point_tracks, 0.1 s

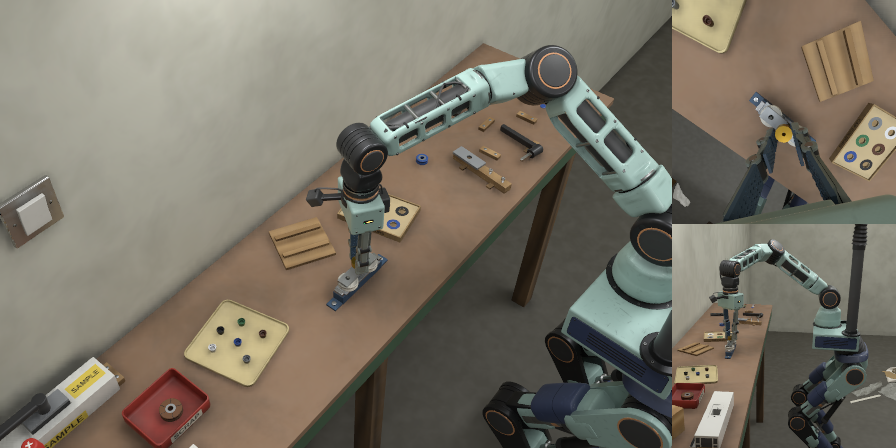R 44 65 1452, 1 67 74, -27 -71 65, 26. Base. Camera 1186, 0 -68 -73
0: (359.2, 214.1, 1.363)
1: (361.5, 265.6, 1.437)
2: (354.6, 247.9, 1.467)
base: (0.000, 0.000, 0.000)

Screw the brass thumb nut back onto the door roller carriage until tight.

0: (359.3, 216.4, 1.369)
1: (359.7, 262.8, 1.450)
2: (356.5, 254.6, 1.464)
